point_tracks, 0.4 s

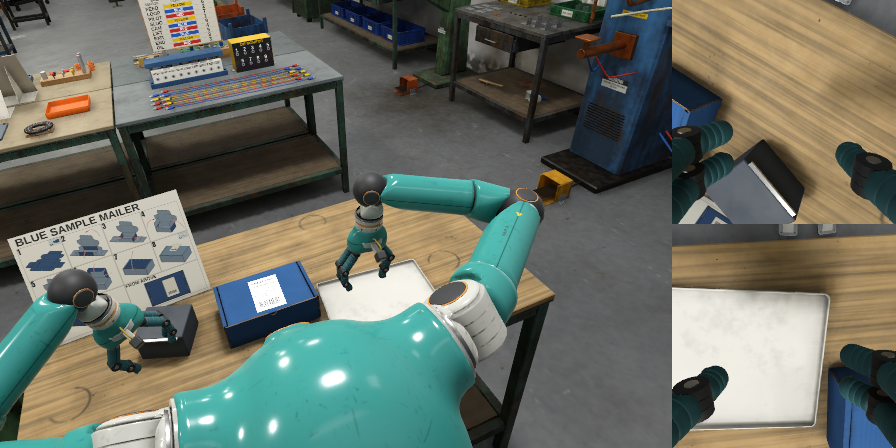R 66 122 1056, -1 82 58, -93 21 -32, 72, tips 0 -45 146, 12 44 147, -12 44 147. L -373 255 929, 25 62 74, -63 69 -36, 66, tips 0 42 145, 12 -41 146, -12 -41 146. Base. Camera 1739, -7 -80 -59
0: (366.5, 234.2, 0.986)
1: (381.6, 271.3, 1.070)
2: (345.3, 281.1, 1.041)
3: (0.000, -0.045, 0.146)
4: (0.012, 0.044, 0.147)
5: (-0.012, 0.044, 0.147)
10: (114.4, 321.9, 0.840)
11: (133.8, 366.3, 0.913)
12: (166.7, 332.8, 0.944)
13: (0.000, 0.042, 0.145)
14: (0.012, -0.041, 0.146)
15: (-0.012, -0.041, 0.146)
base: (0.000, 0.000, 0.000)

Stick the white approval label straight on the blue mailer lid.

0: (415.7, 230.2, 0.965)
1: (426.7, 269.2, 1.048)
2: (390.8, 278.6, 1.018)
3: (0.000, -0.046, 0.146)
4: (0.012, 0.043, 0.146)
5: (-0.012, 0.044, 0.146)
10: (78.6, 340.5, 0.787)
11: (88.2, 389.6, 0.853)
12: (134.5, 368.9, 0.872)
13: (0.000, 0.043, 0.145)
15: (-0.012, -0.041, 0.147)
